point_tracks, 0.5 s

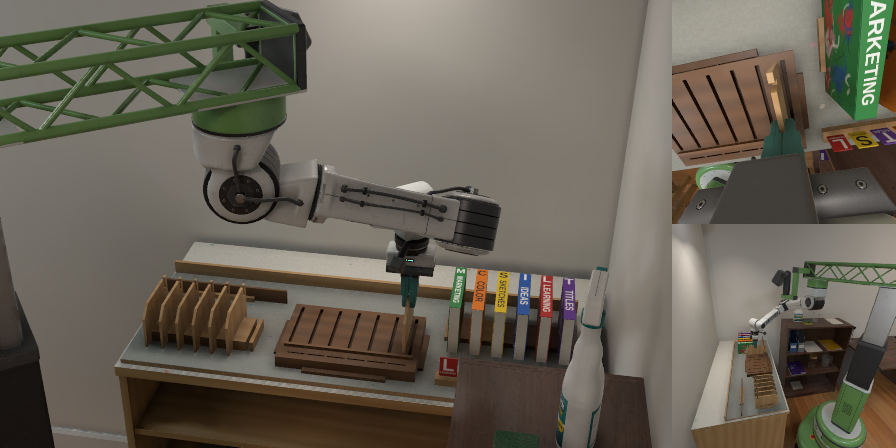R 151 155 2055, 0 88 47, 98 9 -17, 5. Base. Camera 1260, 0 -88 -48
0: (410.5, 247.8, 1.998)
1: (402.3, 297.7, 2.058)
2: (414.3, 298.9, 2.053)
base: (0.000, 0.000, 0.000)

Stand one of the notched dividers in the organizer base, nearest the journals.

0: (415.0, 251.4, 2.001)
1: (408.0, 301.3, 2.060)
2: (417.7, 302.3, 2.056)
